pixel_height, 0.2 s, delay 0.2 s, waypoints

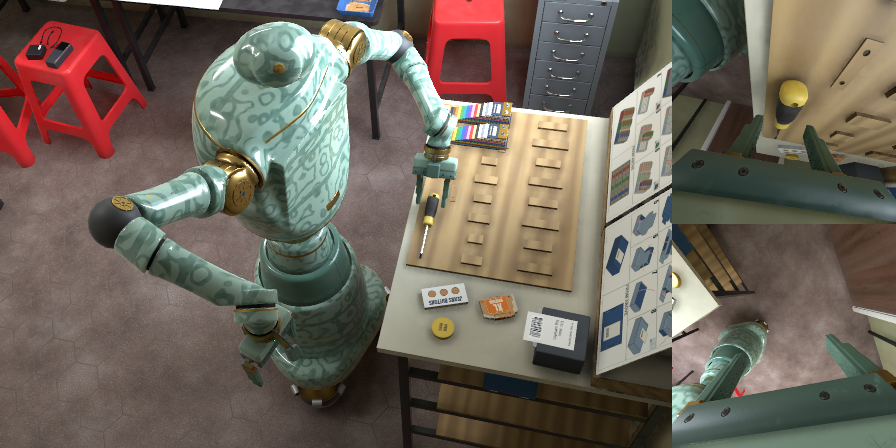R -254 1373 652, 0 100 0, -52 0 -86, 110. L 99 1642 1213, -14 82 -55, 97 0 -25, 56. Base. Camera 1701, -8 82 57, 100 9 0

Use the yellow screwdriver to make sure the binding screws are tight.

R274355328500500500500 L431205035500500500500 B500500500
